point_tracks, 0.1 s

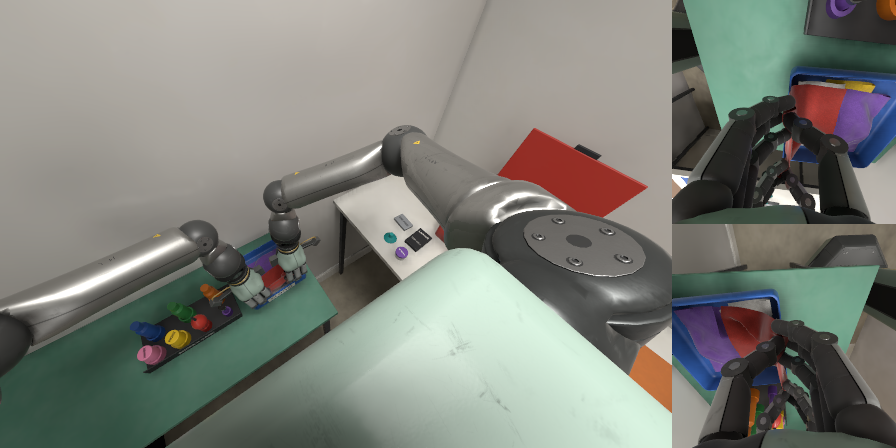R -136 157 763, -4 66 75, 59 62 -52, 0, tips 0 -8 146, 23 -4 144, 0 8 149, -23 -3 145. L -225 214 726, 12 57 81, -58 -62 53, 0, tips 0 8 145, 23 3 145, 0 -8 149, -23 4 145. Base. Camera 810, 0 -57 -82
0: (288.2, 250.9, 0.673)
1: (290.5, 270.3, 0.768)
2: (293.7, 274.9, 0.758)
3: (0.000, -0.008, 0.146)
4: (0.023, -0.004, 0.144)
5: (0.000, 0.008, 0.149)
6: (-0.023, -0.003, 0.145)
10: (242.9, 278.8, 0.628)
11: (258.7, 291.6, 0.731)
12: (261.5, 296.8, 0.720)
13: (0.000, 0.008, 0.145)
14: (0.023, 0.003, 0.145)
15: (0.000, -0.008, 0.149)
16: (-0.023, 0.004, 0.145)
base: (0.000, 0.000, 0.000)

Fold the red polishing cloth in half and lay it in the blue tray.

0: (285.3, 246.9, 0.683)
1: (289.1, 268.0, 0.776)
2: (292.1, 272.4, 0.765)
3: (0.000, 0.003, 0.140)
5: (0.000, -0.003, 0.145)
6: (-0.023, -0.004, 0.145)
10: (241.5, 273.7, 0.639)
11: (257.9, 288.9, 0.738)
12: (260.5, 293.8, 0.727)
13: (0.000, 0.000, 0.141)
15: (0.000, 0.002, 0.144)
